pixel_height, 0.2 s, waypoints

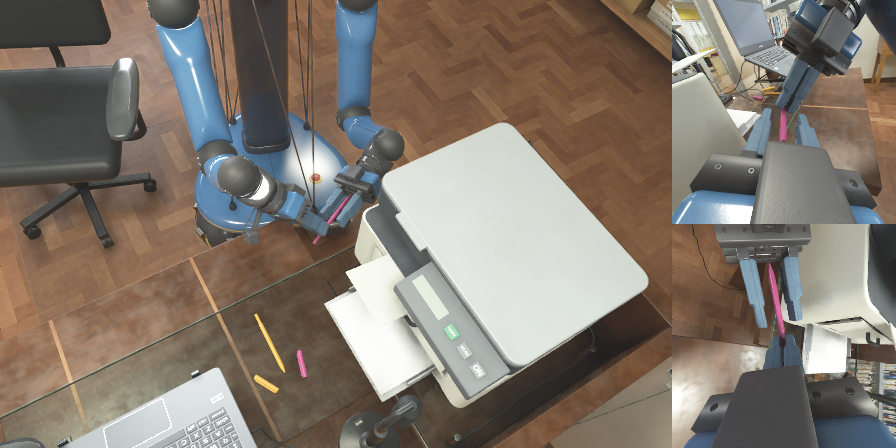R 36 987 555, 72 69 -8, 58 -67 -46, 7. L 67 993 588, -56 9 -83, -74 39 54, 36. Camera 1077, 6 87 50, 100 -7 0

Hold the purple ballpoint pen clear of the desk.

R321223091500500500493 L333215084
